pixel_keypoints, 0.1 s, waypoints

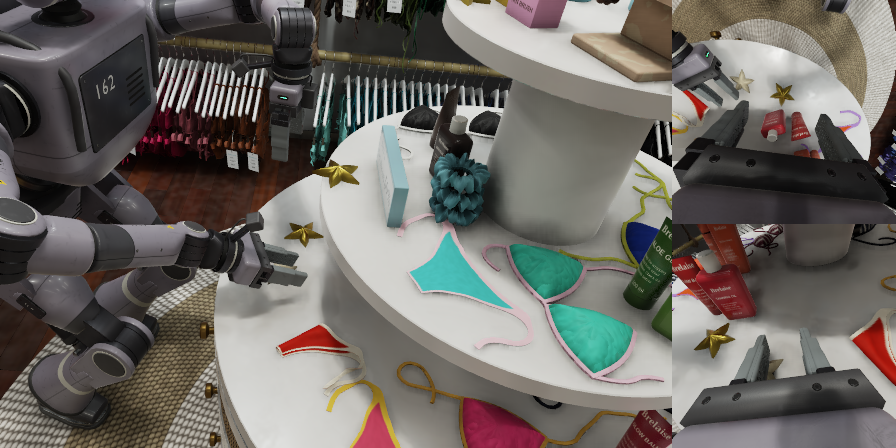R -77 82 998, 79 23 57, 34 61 -72, 44. L -89 -156 1013, -10 77 63, 21 -60 77, 94. Camera 743, 10 -77 -63

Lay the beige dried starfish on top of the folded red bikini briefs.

R393532523443525535458580509
